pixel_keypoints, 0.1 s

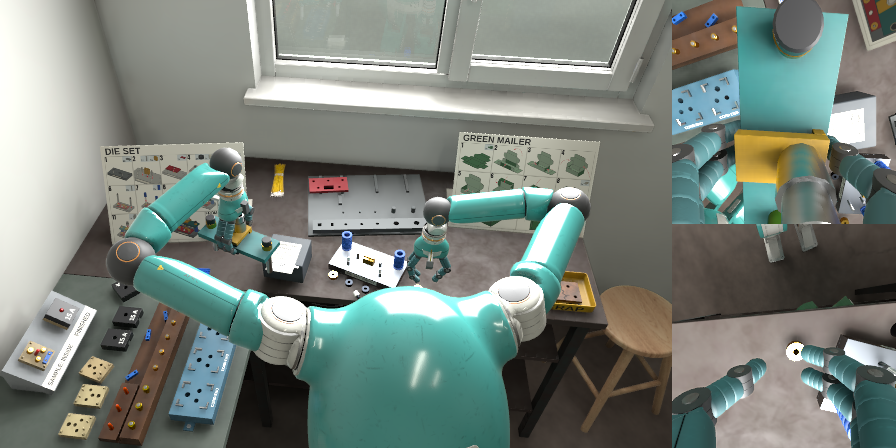R 248 143 1505, -1 74 67, -99 -11 11, 31, tips 0 -25 145, 12 24 146, -12 23 146. L -247 34 1388, 0 72 70, 44 -62 64, 65, tips 0 41 145, 12 -41 146, -12 -41 146. Base. Camera 1979, 1 -72 -69

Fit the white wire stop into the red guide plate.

R574531497580582495559572502t500500500i500500500m500500500 L396464497409504494395529501t500453481i500540489m500541488 B500500500
